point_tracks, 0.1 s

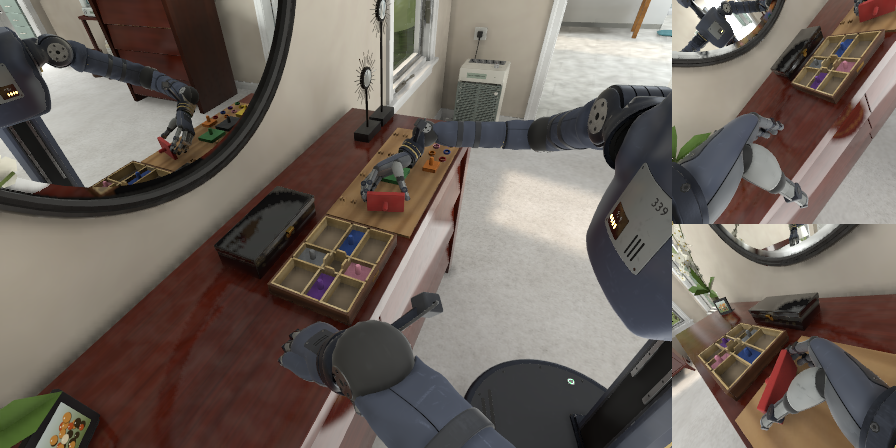R 136 -76 1020, -7 97 -25, -99 -3 17, 96, tips 15 -10 124, 21 105 124, 4 103 125, -12 98 122, -28 98 106. L -6 216 533, 8 76 65, 64 46 -62, 96, tips 15 12 123, 21 -106 124, 4 -106 125, -13 -107 122, -28 -104 102. Base. Camera 1461, -9 -75 -65
0: (386.3, 154.7, 1.051)
1: (406.3, 195.4, 1.011)
2: (363.5, 194.8, 1.030)
3: (0.015, -0.010, 0.124)
4: (0.021, 0.105, 0.124)
5: (0.004, 0.103, 0.125)
6: (-0.012, 0.098, 0.122)
7: (-0.028, 0.098, 0.106)
10: (322.0, 326.1, 0.456)
11: (358.6, 405.5, 0.498)
12: (307.0, 347.6, 0.569)
13: (0.015, 0.012, 0.123)
14: (0.021, -0.106, 0.124)
15: (0.004, -0.106, 0.125)
16: (-0.013, -0.107, 0.122)
17: (-0.028, -0.104, 0.102)
base: (0.000, 0.000, 0.000)

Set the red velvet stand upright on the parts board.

0: (386.3, 154.8, 1.051)
1: (404.1, 195.5, 1.012)
2: (365.8, 194.9, 1.029)
3: (0.015, 0.008, 0.128)
4: (0.021, 0.094, 0.127)
5: (0.004, 0.096, 0.126)
10: (322.1, 326.1, 0.455)
11: (358.7, 405.5, 0.498)
12: (307.0, 347.6, 0.569)
